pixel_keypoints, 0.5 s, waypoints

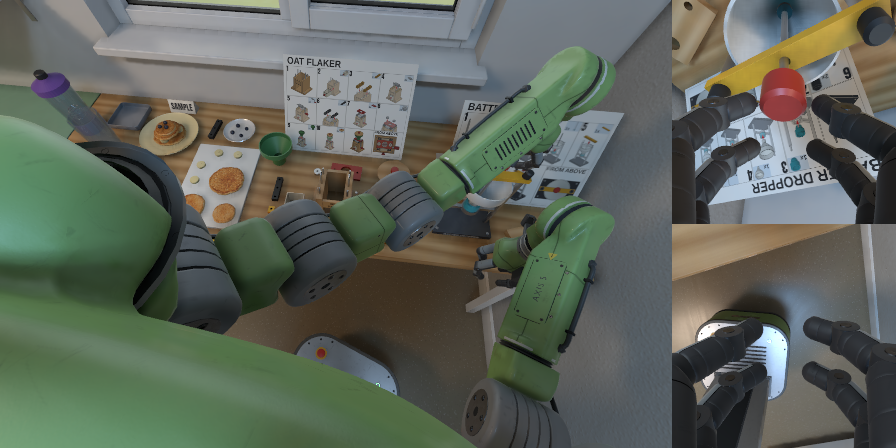R 363 111 679, -1 43 90, 93 34 -15, 27, tips 18 -22 147, 18 21 147, -18 21 146, -18 -21 147. L 401 -164 668, 23 17 96, -80 -53 28, 37, tips 18 26 146, 18 -27 147, -18 -25 146, -18 25 146. Base. Head 27 62. Camera 1566, 0 -47 -88

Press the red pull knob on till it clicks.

R684544500643563501666576499i500500500m500500500r500500500 L700346475666378478687393480t500500500i500499500m500499500r500501500
